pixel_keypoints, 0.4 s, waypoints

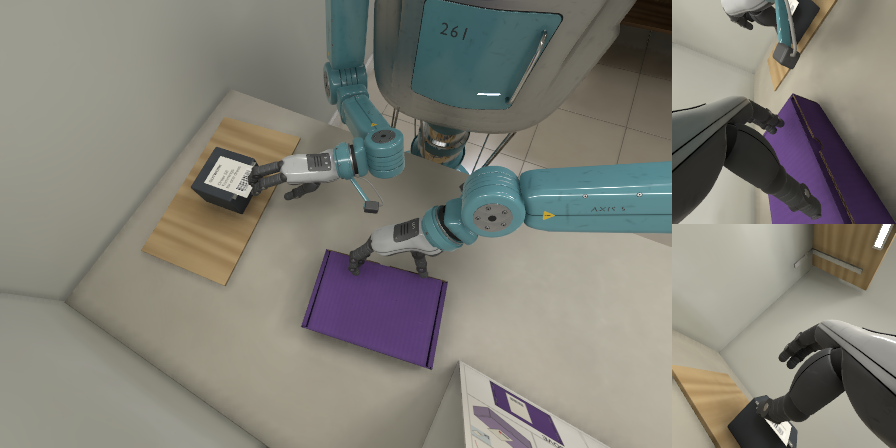R -120 -62 582, -69 31 65, -71 -12 -69, 58, tips 15 10 124, 21 83 125, 4 83 125. L 96 79 539, 3 66 75, 99 10 -13, 96, tips 15 12 123, 21 -105 124, 4 -106 125. Base. Camera 657, -10 -37 -93

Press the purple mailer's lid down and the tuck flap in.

R468414435459470456421476464t500500500i500500500m500500500 L567474533591560499526549502t500501500i500499500m500500500 B500500500
